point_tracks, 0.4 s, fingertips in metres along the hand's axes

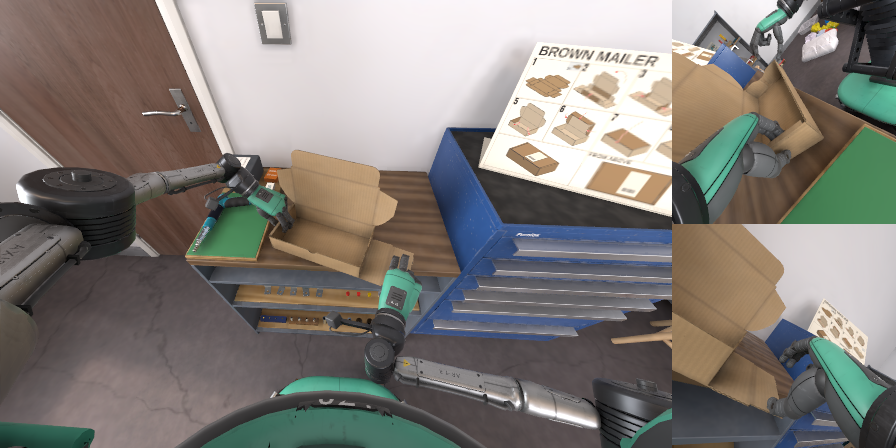R 147 130 565, 28 -1 96, 30 -95 -10, 57, tips 15 11 124, 23 84 126, 6 83 125, -10 40 66, -21 39 59. L -177 7 702, 10 61 78, -94 -21 28, 3, tips 16 -49 121, 23 -66 125, 7 -67 125, -10 -43 54, -22 -41 51. Base. Head 3 45. Camera 1350, 0 -65 -76
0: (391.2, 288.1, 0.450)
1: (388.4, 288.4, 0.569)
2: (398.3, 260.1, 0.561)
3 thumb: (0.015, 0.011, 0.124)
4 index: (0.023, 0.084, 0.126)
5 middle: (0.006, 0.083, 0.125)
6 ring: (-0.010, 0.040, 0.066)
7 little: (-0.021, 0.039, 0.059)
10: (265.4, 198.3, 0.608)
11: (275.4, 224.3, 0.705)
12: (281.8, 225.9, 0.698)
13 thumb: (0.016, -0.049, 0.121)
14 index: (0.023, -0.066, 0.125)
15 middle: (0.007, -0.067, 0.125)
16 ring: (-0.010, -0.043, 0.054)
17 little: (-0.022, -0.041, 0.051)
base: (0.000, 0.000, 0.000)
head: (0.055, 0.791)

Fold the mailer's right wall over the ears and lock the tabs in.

0: (383.0, 303.6, 0.495)
1: (386.8, 292.6, 0.613)
2: (394.3, 273.2, 0.598)
3 thumb: (0.015, 0.019, 0.124)
4 index: (0.023, 0.074, 0.126)
5 middle: (0.006, 0.075, 0.125)
7 little: (-0.021, 0.039, 0.060)
10: (266.8, 201.3, 0.617)
11: (275.6, 227.2, 0.713)
12: (281.2, 228.6, 0.707)
13 thumb: (0.020, -0.074, 0.105)
14 index: (0.021, -0.051, 0.120)
15 middle: (0.006, -0.049, 0.117)
16 ring: (-0.010, -0.043, 0.057)
